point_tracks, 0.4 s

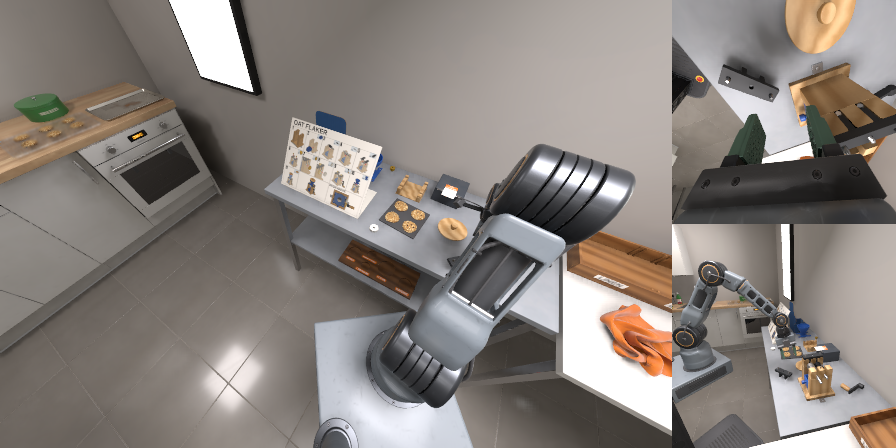R 470 37 719, 22 53 82, 58 -75 33, 52. Base. Head -7 52. Camera 738, 0 -62 -79
0: (494.9, 213.4, 0.621)
1: (477.2, 243.2, 0.707)
2: (485.3, 226.1, 0.731)
base: (0.000, 0.000, 0.000)
head: (-0.120, 0.907)

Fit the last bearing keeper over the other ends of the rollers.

0: (475.3, 225.2, 0.632)
1: (471.7, 255.2, 0.706)
2: (465.1, 235.6, 0.746)
